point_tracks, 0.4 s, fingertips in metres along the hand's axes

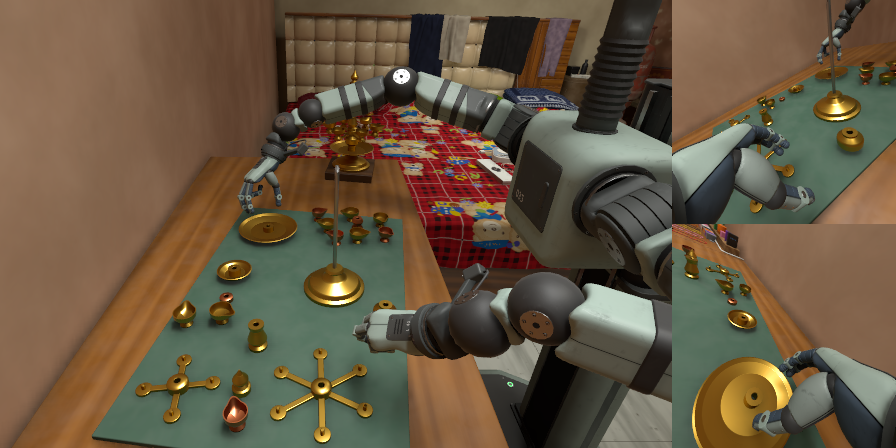R -175 -45 1020, 14 96 25, -86 24 -44, 61, tips 12 3 105, 20 75 105, 5 79 105, -8 34 56. L 83 172 627, 9 51 85, 97 15 -20, 56, tips 13 -5 105, 20 -74 105, 5 -74 105, -8 -34 56. Base. Camera 547, 2 -87 -50
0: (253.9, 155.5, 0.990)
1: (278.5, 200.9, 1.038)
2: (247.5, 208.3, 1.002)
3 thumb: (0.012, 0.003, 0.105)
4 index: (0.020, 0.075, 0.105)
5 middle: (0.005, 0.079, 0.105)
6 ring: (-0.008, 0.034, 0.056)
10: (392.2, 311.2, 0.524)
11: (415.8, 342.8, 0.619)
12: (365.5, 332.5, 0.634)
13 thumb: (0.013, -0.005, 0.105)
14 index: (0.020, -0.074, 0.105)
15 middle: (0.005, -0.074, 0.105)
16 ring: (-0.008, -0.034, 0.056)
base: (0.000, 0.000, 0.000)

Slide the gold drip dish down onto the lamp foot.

0: (254.9, 163.4, 0.995)
1: (275.9, 209.1, 1.038)
2: (252.2, 215.0, 1.011)
3 thumb: (0.012, 0.013, 0.104)
4 index: (0.020, 0.066, 0.105)
5 middle: (0.005, 0.067, 0.105)
10: (392.2, 311.3, 0.524)
11: (415.8, 342.9, 0.619)
12: (365.5, 332.5, 0.634)
16 ring: (-0.008, -0.034, 0.055)
